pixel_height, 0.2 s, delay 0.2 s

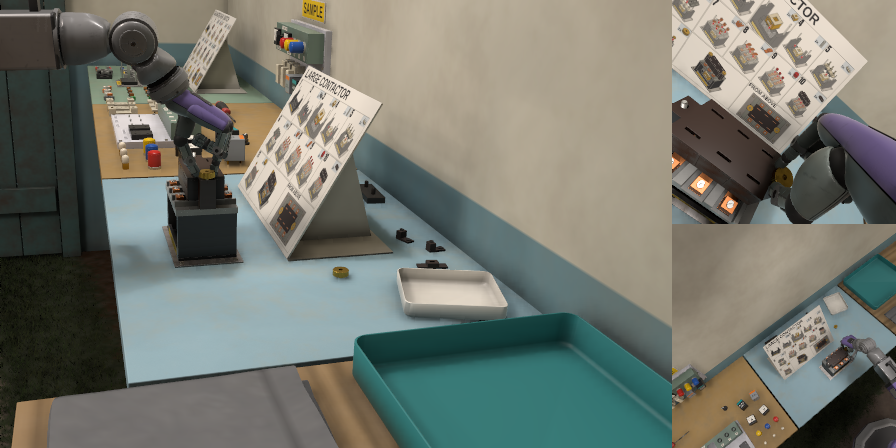R -191 326 1146, -3 100 0, 94 3 34, 0, tips 13 32 121, 19 62 122, 7 32 70, -8 29 64, -17 31 57. Base. Camera 479, 2 34 94, 100 -5 0

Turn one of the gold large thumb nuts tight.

R205168154500500500500t512531484i502471488m500500500r500500499l501500501 B500500500
